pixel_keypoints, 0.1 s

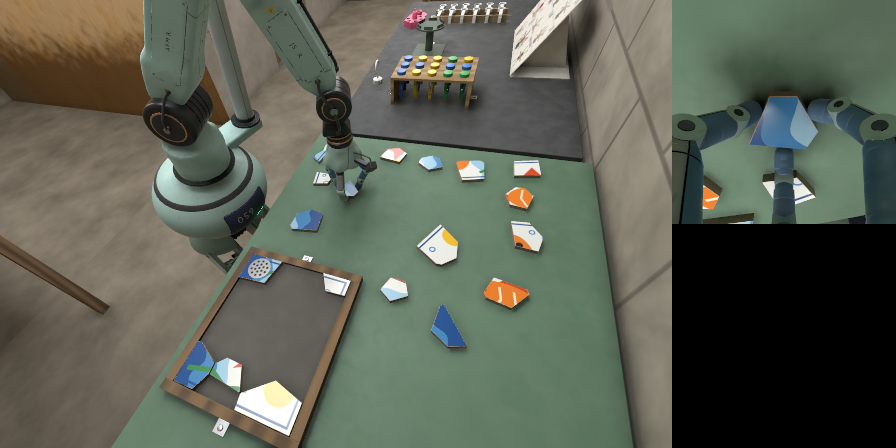R 30 -95 840, 14 64 76, -94 32 -9, 45, tips 0 -29 147, 27 15 147, -27 15 147. Base. Camera 596, -14 -64 -76

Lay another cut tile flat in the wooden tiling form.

R505391501519442500502450502t500502500i496497500m504497500 B500500500
